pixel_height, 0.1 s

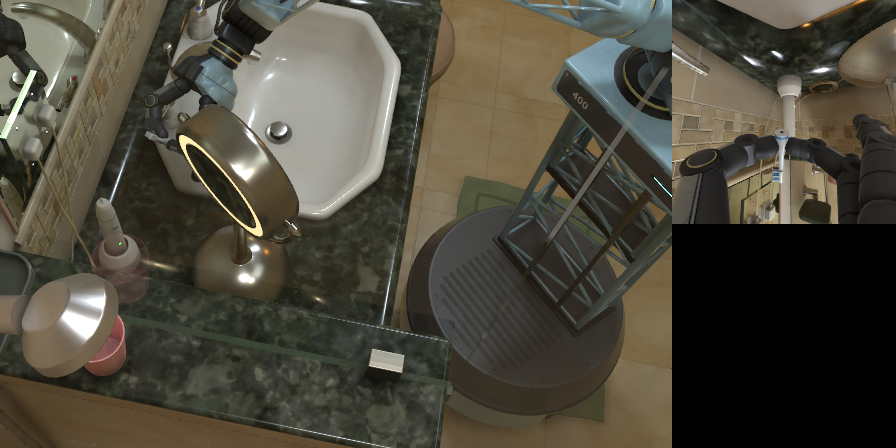R -197 1249 815, -52 49 -70, 79 -5 -62, 6, tips 0 -18 157, 30 98 175, 0 11 160, -30 98 175. Camera 1419, 7 88 47, 100 -8 0

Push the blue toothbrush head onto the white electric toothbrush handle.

R133149191487488509494t500505498i500500500m500491495r500500500
